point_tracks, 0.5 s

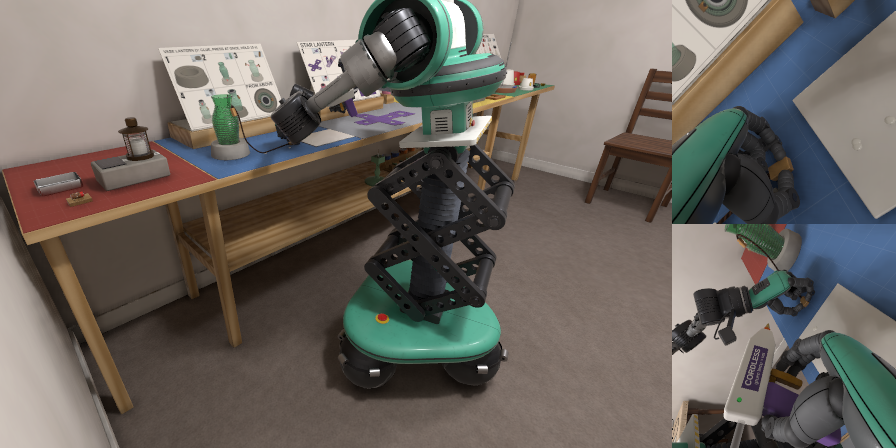R 34 -467 1380, 30 50 -81, -85 52 0, 49, tips 14 15 125, 24 79 126, 7 79 126, -10 41 62, -21 39 56. L -162 -294 1347, 0 87 49, 61 39 -70, 4, tips 17 -33 106, 19 -59 108, 6 -45 62, -10 -42 56, -22 -42 51. Base. Camera 1151, 0 -87 -49
0: (334.5, 94.1, 1.477)
1: (351.7, 96.1, 1.379)
2: (336.3, 105.5, 1.380)
3: (0.014, 0.015, 0.125)
4: (0.024, 0.079, 0.126)
5: (0.007, 0.079, 0.126)
6: (-0.010, 0.041, 0.062)
7: (-0.021, 0.039, 0.056)
10: (289.6, 111.4, 1.288)
11: (293.3, 145.1, 1.339)
12: (290.0, 143.5, 1.355)
13: (0.017, -0.033, 0.106)
14: (0.019, -0.059, 0.108)
15: (0.006, -0.045, 0.062)
16: (-0.010, -0.042, 0.056)
17: (-0.022, -0.042, 0.051)
base: (0.000, 0.000, 0.000)

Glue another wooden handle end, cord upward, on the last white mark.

0: (334.5, 94.1, 1.477)
1: (350.0, 97.0, 1.379)
2: (338.0, 104.4, 1.379)
3: (0.016, 0.021, 0.124)
4: (0.023, 0.075, 0.126)
5: (0.007, 0.076, 0.125)
6: (-0.010, 0.041, 0.061)
7: (-0.021, 0.039, 0.057)
10: (289.1, 112.5, 1.289)
11: (292.6, 146.0, 1.341)
12: (289.8, 144.7, 1.355)
13: (0.020, -0.052, 0.094)
14: (0.023, -0.039, 0.094)
15: (0.006, -0.045, 0.064)
16: (-0.011, -0.042, 0.057)
17: (-0.021, -0.042, 0.051)
